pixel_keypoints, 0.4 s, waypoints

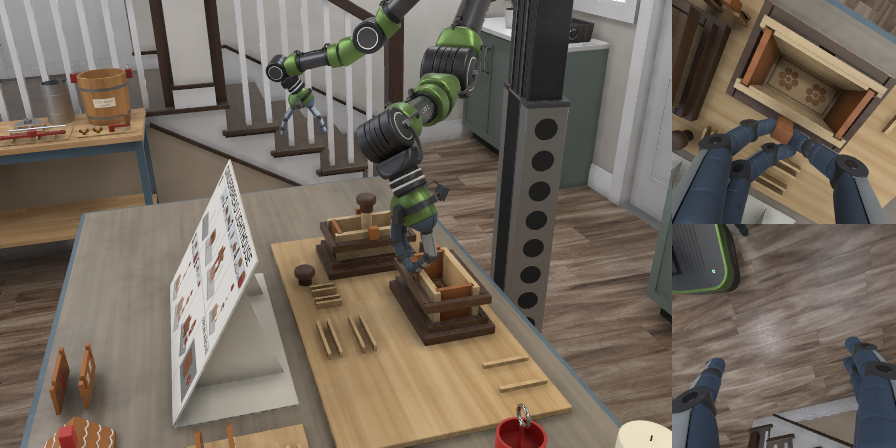R -116 -333 2310, 4 90 44, -100 5 0, 126, tips 0 -75 146, 12 74 147, -12 74 147. L 135 69 1150, 5 83 56, 62 42 -67, 0, tips 0 12 144, 12 -16 145, -12 7 140. Base. Camera 699, -4 -90 -44

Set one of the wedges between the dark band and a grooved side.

R464310499487358499446361499 L577483507580571508572563507t500474485i500527490m500506496 B500500500
